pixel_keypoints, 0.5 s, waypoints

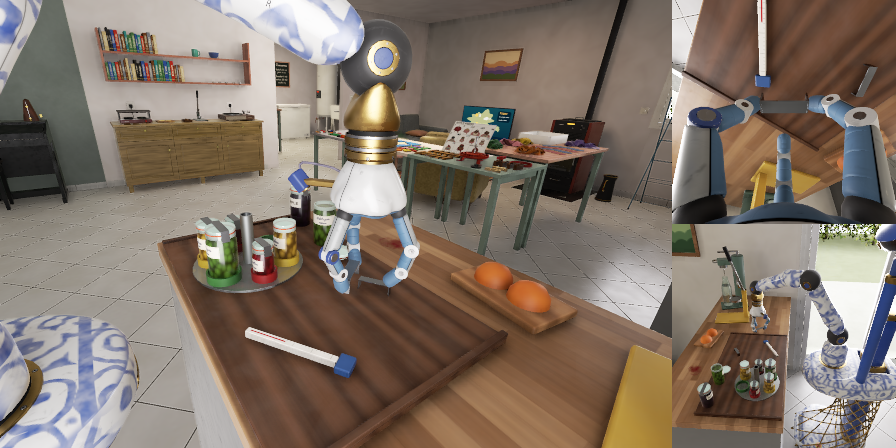R 36 63 441, -2 93 37, 74 -24 63, 57, tips 0 -37 147, 33 19 146, -30 17 146. Base. Camera 366, 3 -92 -38

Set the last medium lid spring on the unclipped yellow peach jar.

R492403711480526691501503693t500502500i497497499m500499500 B500500500
